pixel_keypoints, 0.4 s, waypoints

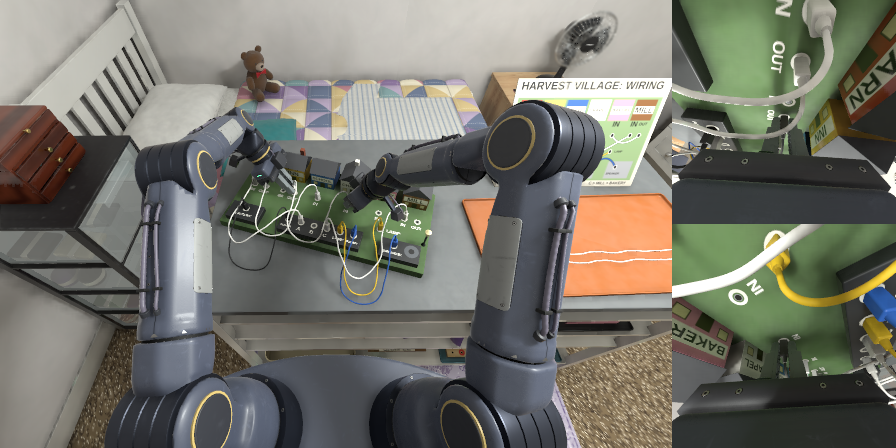R 40 -61 841, -39 22 90, -67 60 -44, 11. L -130 -106 873, 51 58 63, 21 -80 57, 11. Base. Head 0 54. Camera 696, 0 -58 -81

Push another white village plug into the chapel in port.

R534445499519459503508473495 L427398499457434504452452494 B500500500
